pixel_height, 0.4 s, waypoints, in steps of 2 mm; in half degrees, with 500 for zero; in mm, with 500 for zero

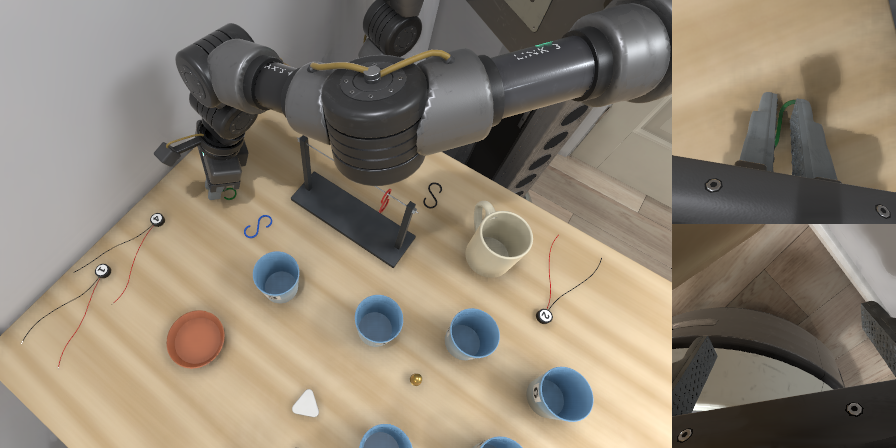R -21 1176 706, 0 100 0, -42 0 91, 110. L -216 703 401, -30 95 -11, -34 0 94, 12. Camera 1481, 0 90 43, 100 0 0

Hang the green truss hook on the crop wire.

R327178153 L212190386500500501500
